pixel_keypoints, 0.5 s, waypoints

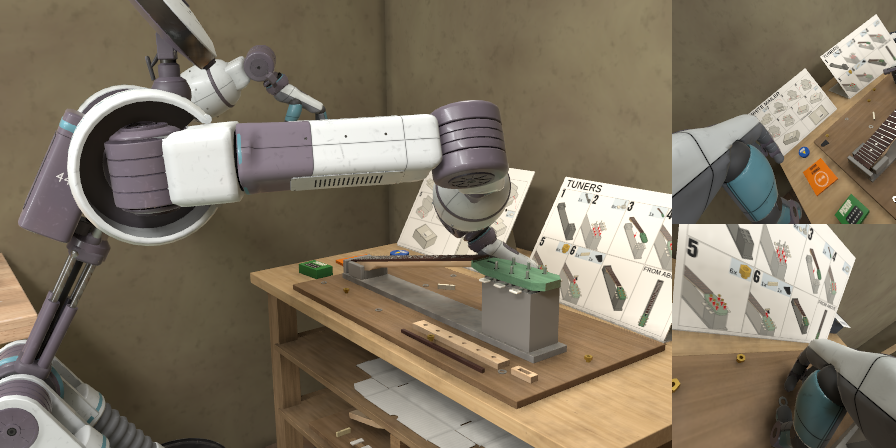R 396 191 1530, 4 98 22, 97 2 -23, 13, tips 24 34 133, 26 81 135, 8 54 93. L -74 -215 1881, 4 97 23, -94 12 -33, 42, tips 21 -16 153, 21 -101 155, 9 -55 92. Base. Camera 566, -4 -97 -23

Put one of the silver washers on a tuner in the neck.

R678554501670631501683632502t500503500i500497500m500500499 L470314499462382500481379499t500500500i500501500m500500500 B500500500
